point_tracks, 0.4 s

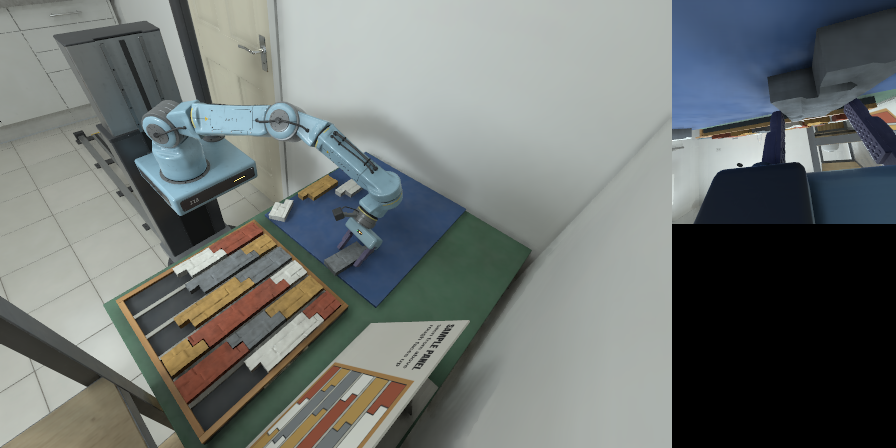R 20 63 844, -56 78 28, 61 62 -50, 60. Camera 700, 7 -67 -74
0: (367.7, 211.5, 0.811)
1: (333.4, 236.4, 0.864)
2: (351.3, 255.2, 0.824)

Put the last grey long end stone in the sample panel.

0: (367.5, 211.8, 0.813)
1: (335.1, 238.5, 0.862)
2: (349.2, 253.3, 0.830)
